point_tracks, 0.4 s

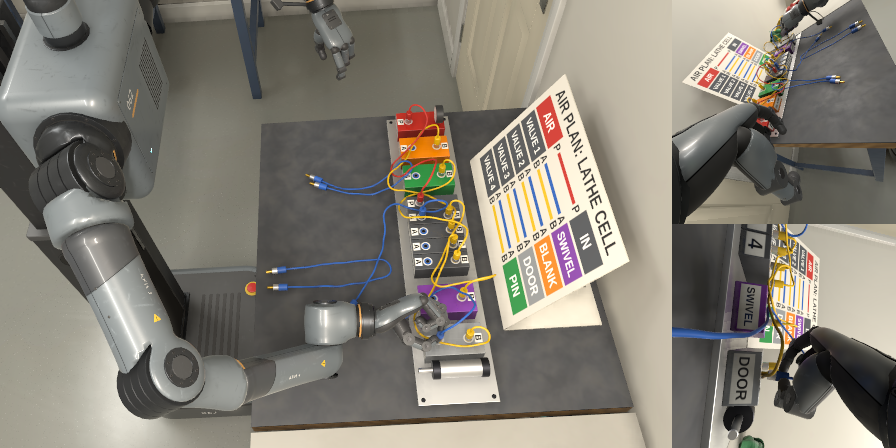R 197 204 1112, 80 60 6, 59 -80 5, 1, tips 17 32 108, 25 54 110, 6 45 63, -14 43 56. L -6 -374 1442, 5 53 85, -59 -67 45, 39, tips 17 -8 116, 27 -85 117, 6 -44 75, -13 -40 66. Base. Camera 1137, -5 -54 -84
0: (390.4, 295.9, 1.105)
1: (439.3, 339.3, 1.112)
2: (446.1, 329.8, 1.113)
3: (0.017, 0.032, 0.108)
4: (0.025, 0.054, 0.110)
5: (0.006, 0.045, 0.063)
6: (-0.014, 0.043, 0.056)
10: (329.5, 24.0, 1.340)
11: (325.0, 58.0, 1.455)
12: (339.8, 71.8, 1.429)
13: (0.017, -0.008, 0.116)
14: (0.027, -0.085, 0.117)
15: (0.006, -0.044, 0.075)
16: (-0.013, -0.040, 0.066)
base: (0.000, 0.000, 0.000)

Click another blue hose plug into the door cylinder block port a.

0: (390.6, 294.5, 1.100)
1: (439.8, 337.9, 1.107)
2: (446.3, 328.8, 1.108)
3: (0.022, 0.055, 0.095)
4: (0.024, 0.032, 0.091)
6: (-0.014, 0.043, 0.057)
10: (329.8, 24.1, 1.340)
11: (325.1, 58.0, 1.455)
12: (340.1, 72.0, 1.428)
14: (0.027, -0.085, 0.118)
